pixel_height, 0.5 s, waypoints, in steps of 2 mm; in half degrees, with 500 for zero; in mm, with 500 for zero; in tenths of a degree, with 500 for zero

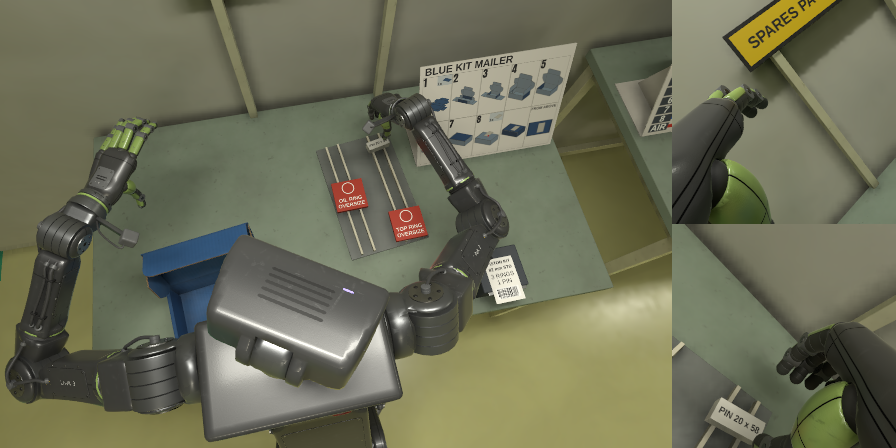R 118 1010 648, 0 100 0, -40 0 92, 55, tips 15 12 125, 21 82 125, 4 82 126, -12 83 122, -28 84 109. L -384 778 407, 19 80 56, -25 59 -77, 96, tips 15 36 106, 21 -130 107, 4 -131 108, -12 -131 104, -30 -124 84. Base. Camera 1945, 0 94 34, 100 0 0

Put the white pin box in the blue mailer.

R380143418501501500501t500500500i500499500m500500500r500500500 L149164584t500500499i500500500m500500500r500500500l500498499 B500500500
